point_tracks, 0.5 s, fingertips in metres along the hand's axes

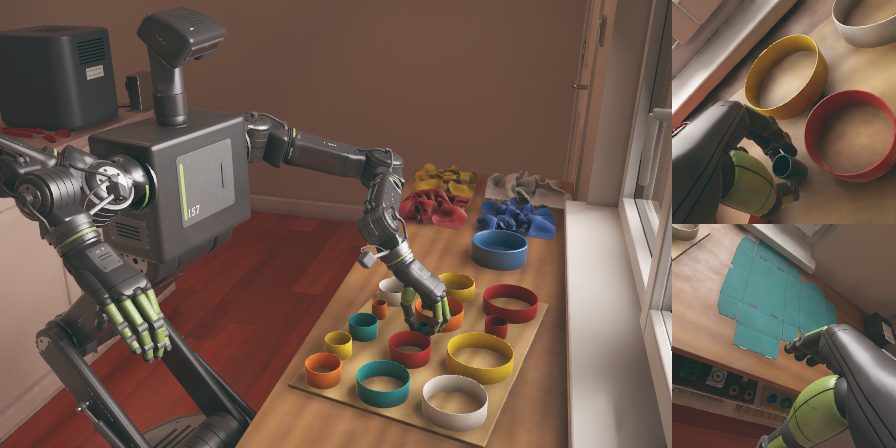R -287 154 924, 1 92 38, 87 19 -46, 96, tips 15 -12 123, 21 106 124, 4 106 125, -13 107 122, -28 104 102. L 171 207 1315, 0 93 38, -90 -17 41, 18, tips 15 -31 124, 23 -64 125, 6 -64 125, -10 -40 63, -21 -39 57. Base. Camera 728, -1 -92 -38
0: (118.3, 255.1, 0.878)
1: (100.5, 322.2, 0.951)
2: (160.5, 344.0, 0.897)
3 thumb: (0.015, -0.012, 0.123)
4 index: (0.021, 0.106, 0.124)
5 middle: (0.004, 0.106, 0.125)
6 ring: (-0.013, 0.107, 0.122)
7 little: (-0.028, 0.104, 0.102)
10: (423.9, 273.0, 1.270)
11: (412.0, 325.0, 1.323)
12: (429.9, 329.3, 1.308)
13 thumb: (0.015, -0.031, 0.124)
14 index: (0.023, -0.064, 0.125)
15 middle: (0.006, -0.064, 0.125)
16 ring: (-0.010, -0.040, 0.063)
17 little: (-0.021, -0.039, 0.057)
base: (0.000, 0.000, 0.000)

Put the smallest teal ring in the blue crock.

0: (118.3, 255.2, 0.878)
1: (100.5, 322.3, 0.951)
2: (160.5, 344.2, 0.897)
10: (430.5, 240.7, 1.264)
11: (421.8, 295.0, 1.314)
12: (432.9, 297.3, 1.305)
13 thumb: (0.016, -0.040, 0.121)
14 index: (0.023, -0.059, 0.123)
15 middle: (0.006, -0.060, 0.123)
16 ring: (-0.010, -0.040, 0.059)
17 little: (-0.021, -0.040, 0.053)
